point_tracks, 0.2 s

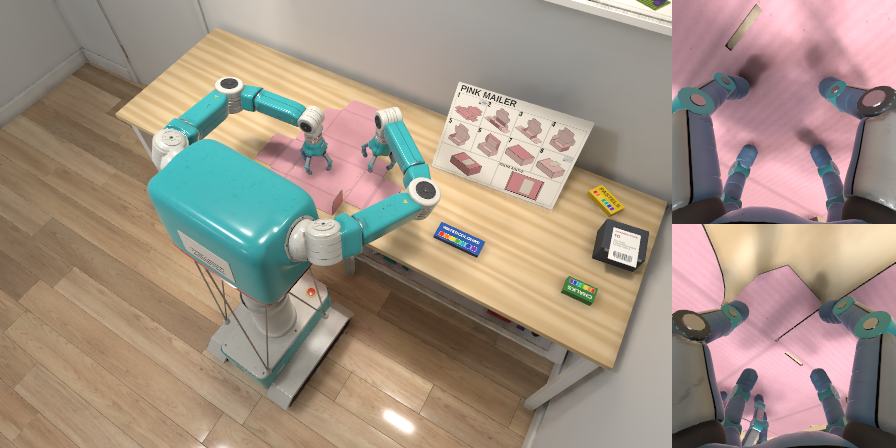R 141 -218 1628, -9 47 88, -52 73 -44, 75, tips 0 -44 123, 44 0 123, 0 44 123, -44 0 123. L -68 -218 1688, 5 53 84, 52 -74 43, 75, tips 0 44 123, 44 0 123, 0 -44 123, -44 0 123. Base. Camera 1322, -5 -53 -84
0: (382.2, 137.8, 1.522)
1: (382.6, 150.5, 1.649)
2: (369.3, 169.2, 1.606)
3: (0.000, -0.044, 0.123)
4: (0.044, 0.000, 0.123)
5: (0.000, 0.044, 0.123)
6: (-0.044, 0.000, 0.123)
10: (312.9, 139.0, 1.587)
11: (323.0, 152.9, 1.709)
12: (308.7, 171.1, 1.668)
13: (0.000, 0.044, 0.123)
14: (0.044, 0.000, 0.123)
15: (0.000, -0.044, 0.123)
16: (-0.044, 0.000, 0.123)
base: (0.000, 0.000, 0.000)

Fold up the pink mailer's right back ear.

0: (384.7, 141.3, 1.550)
1: (385.1, 153.3, 1.677)
2: (372.0, 171.9, 1.635)
5: (0.000, 0.045, 0.123)
6: (-0.045, 0.000, 0.123)
10: (313.0, 141.3, 1.596)
11: (323.1, 154.8, 1.719)
12: (308.7, 173.3, 1.677)
13: (0.000, 0.045, 0.124)
14: (0.041, 0.000, 0.124)
15: (0.000, -0.046, 0.123)
16: (-0.053, 0.000, 0.124)
